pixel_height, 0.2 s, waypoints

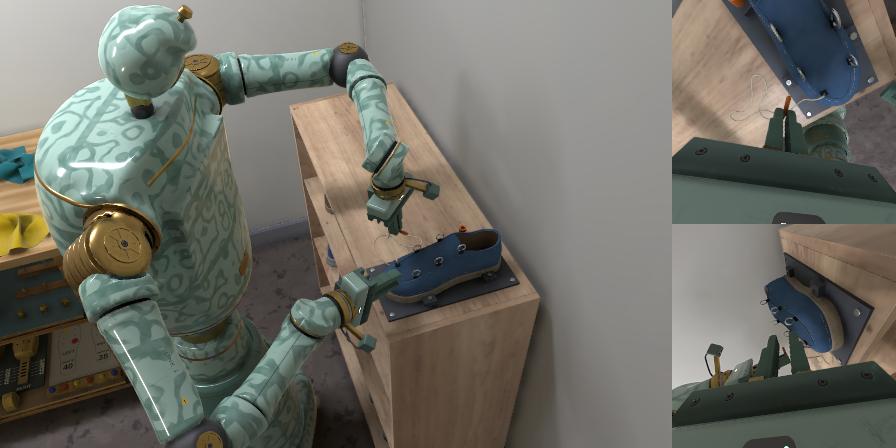R 31 915 760, 76 22 62, -22 97 -6, 15. L 45 903 893, 7 99 11, -55 13 -82, 5. Base. Camera 1016, -6 70 71, 100 9 0

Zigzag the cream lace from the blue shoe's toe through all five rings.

R392279097 L399232113501541499496 B500500500
